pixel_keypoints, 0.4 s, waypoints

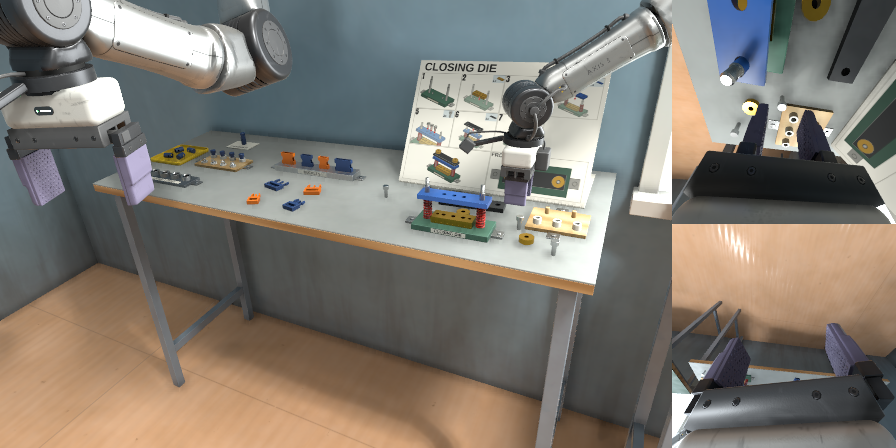R -249 -37 512, 8 88 47, -98 0 18, 94. L 350 -59 967, 8 88 46, 49 -44 75, 38. Base. Camera 1304, -8 -88 -47

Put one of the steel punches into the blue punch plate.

R216264500 L685370504683451504676468504 B500500500
